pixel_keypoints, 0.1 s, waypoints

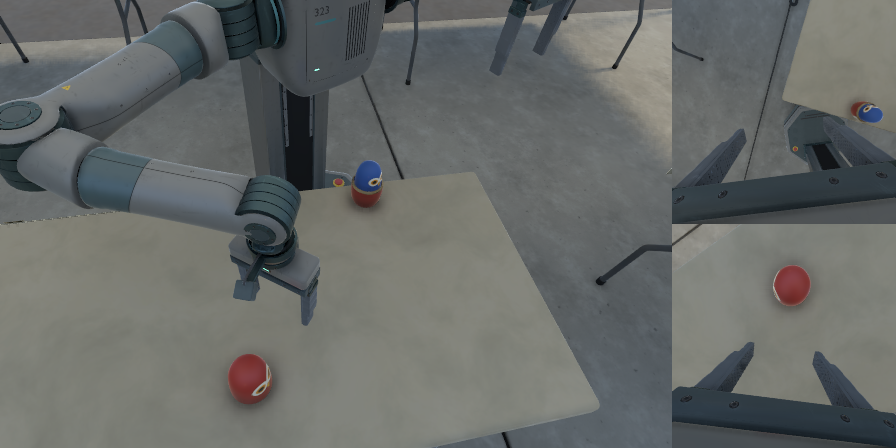R -98 138 739, -5 60 80, -89 -39 23, 98. L 375 -341 867, -5 60 79, -81 44 -39, 128. Base. Camera 790, 5 -61 -79

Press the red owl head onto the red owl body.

R420603457458678460398632462 L707160501 B500500500
